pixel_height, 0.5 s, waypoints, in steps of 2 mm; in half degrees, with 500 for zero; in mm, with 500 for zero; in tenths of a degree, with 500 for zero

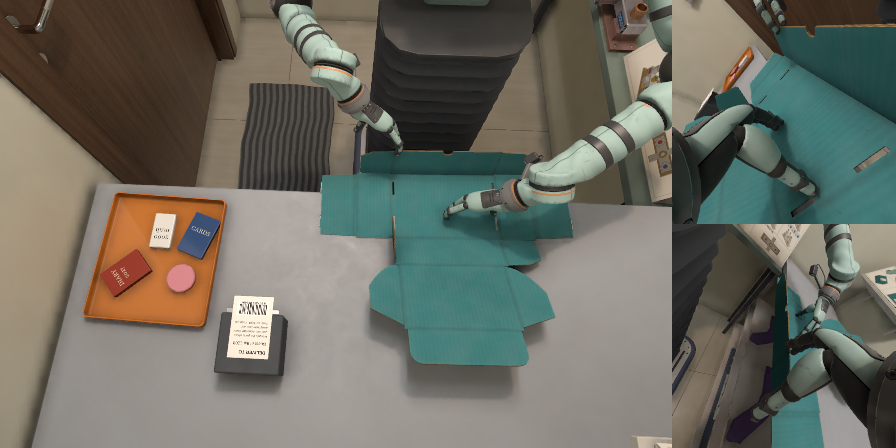R 77 852 498, 1 100 -5, 87 -3 -49, 81, tips 13 -11 103, 18 91 103, 1 92 105. L 281 915 348, 0 100 -1, 100 0 2, 81, tips 13 11 103, 18 -89 104, 4 -91 105. Base. Camera 1779, -1 94 33, 100 1 0

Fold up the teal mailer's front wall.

R345124458505507500500t500500500i500498501m502497500 L470213427501500495493t500500500i500500500m499519503 B500500500
